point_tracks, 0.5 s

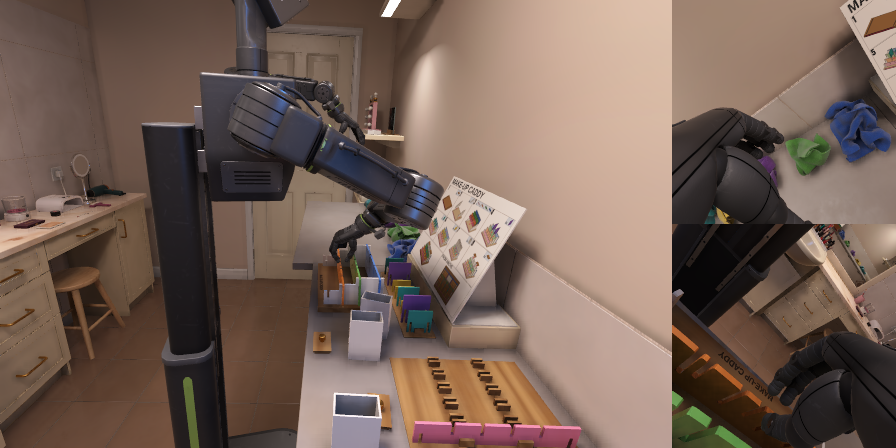R 19 106 989, -10 89 45, -99 -10 -1, 14, tips 12 26 104, 20 52 105, 5 53 105, -8 35 51, -18 34 46. L 49 -290 1191, -5 95 30, -97 3 -23, 81, tips 13 10 103, 18 -89 104, 3 -89 105, -11 -90 102, -24 -88 86. Base. Camera 497, 4 -95 -30
0: (345.7, 222.6, 0.935)
1: (346.9, 258.2, 0.989)
2: (335.9, 257.1, 0.989)
3: (0.012, 0.026, 0.104)
4: (0.020, 0.052, 0.105)
5: (0.005, 0.053, 0.105)
6: (-0.008, 0.035, 0.051)
7: (-0.018, 0.034, 0.046)
10: (350.3, 109.5, 1.156)
11: (335.1, 143.7, 1.180)
12: (361.5, 144.5, 1.203)
13: (0.013, 0.010, 0.103)
14: (0.018, -0.089, 0.104)
15: (0.003, -0.089, 0.105)
16: (-0.011, -0.090, 0.102)
17: (-0.024, -0.088, 0.086)
base: (0.000, 0.000, 0.000)

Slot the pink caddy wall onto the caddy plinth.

0: (367.3, 223.9, 0.820)
1: (368.8, 265.7, 0.866)
2: (356.9, 262.7, 0.876)
3: (0.013, 0.027, 0.105)
5: (0.005, 0.052, 0.106)
6: (-0.008, 0.034, 0.055)
7: (-0.018, 0.033, 0.049)
10: (350.5, 109.4, 1.155)
11: (335.2, 143.6, 1.179)
12: (361.6, 144.4, 1.202)
